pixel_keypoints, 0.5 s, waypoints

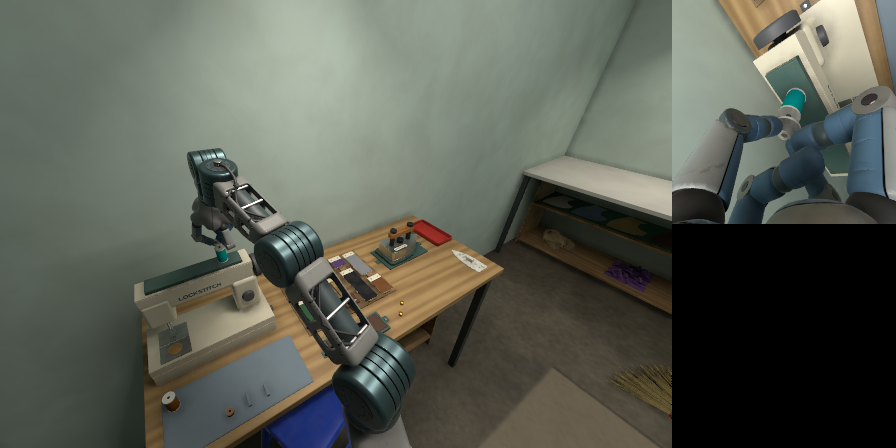R -346 40 782, -25 65 72, -69 40 -60, 13, tips 0 -16 157, 21 0 124, 0 16 158, 23 0 98. Base. Camera 806, 0 -84 -54

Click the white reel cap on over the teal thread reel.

R378478505385517501377522508t500501499i500500501m500498499r500500500 B500500500
